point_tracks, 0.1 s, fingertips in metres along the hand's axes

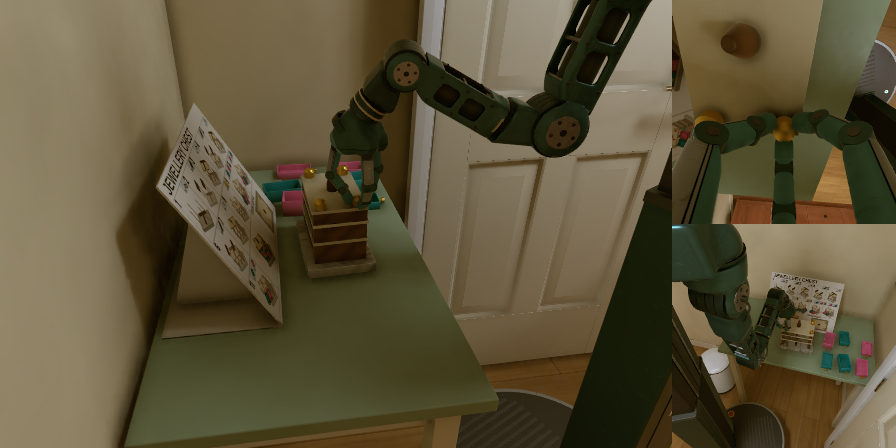R 41 -48 860, 1 87 49, 97 10 -21, 17, tips 0 -17 153, 15 9 152, -14 8 153. Base. Camera 1331, -1 -87 -49
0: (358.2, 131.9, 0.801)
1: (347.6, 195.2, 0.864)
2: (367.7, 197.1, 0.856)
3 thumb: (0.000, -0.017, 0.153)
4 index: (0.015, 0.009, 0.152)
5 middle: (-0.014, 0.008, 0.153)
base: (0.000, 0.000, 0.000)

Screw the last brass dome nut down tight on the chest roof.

0: (358.4, 131.9, 0.802)
1: (352.3, 195.6, 0.862)
2: (363.5, 196.7, 0.858)
3 thumb: (0.000, -0.003, 0.145)
4 index: (-0.002, -0.001, 0.142)
5 middle: (0.003, -0.002, 0.141)
